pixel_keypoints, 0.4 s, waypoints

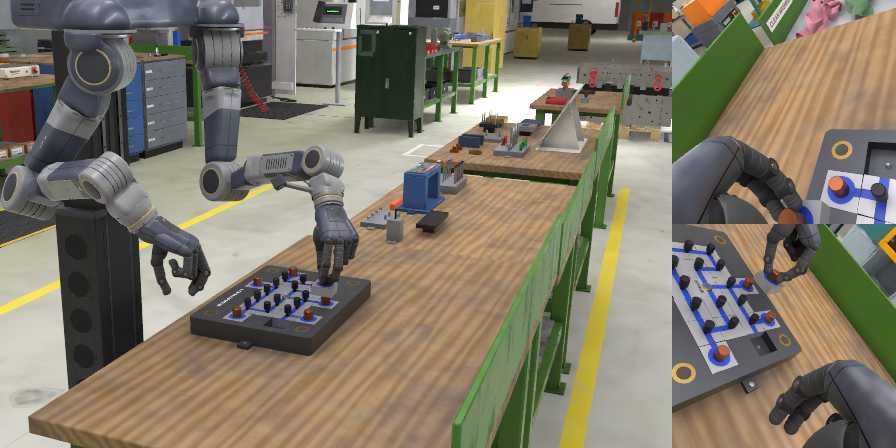R -281 113 1446, -2 96 28, 99 -3 15, 29, tips 15 25 124, 24 69 126, 6 69 125, -10 40 66, -21 39 59. L -21 102 1592, -10 98 20, -35 -22 91, 11, tips 15 -33 124, 24 -59 125, 6 -59 126, -10 -43 56, -22 -42 51. Base. Camera 640, 2 -96 -27

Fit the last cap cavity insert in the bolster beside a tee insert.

R341497500328593500360591500t500500500i500500500m500500500r500500500l500500500 L456504462448593458450597464t501490497i499503499m501506498r500500500l501500500 B500500500
